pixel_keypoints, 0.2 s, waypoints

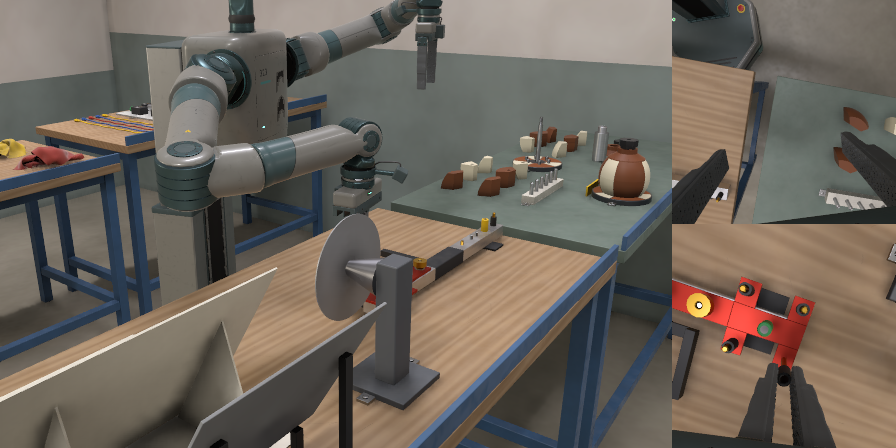R 43 80 1390, 0 94 34, -45 30 -84, 15. L 260 -409 1978, 0 94 34, 31 -32 89, 128. Base. Camera 648, -1 -94 -33

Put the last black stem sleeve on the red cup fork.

R521483504523564499519570508 L590223500 B500500500
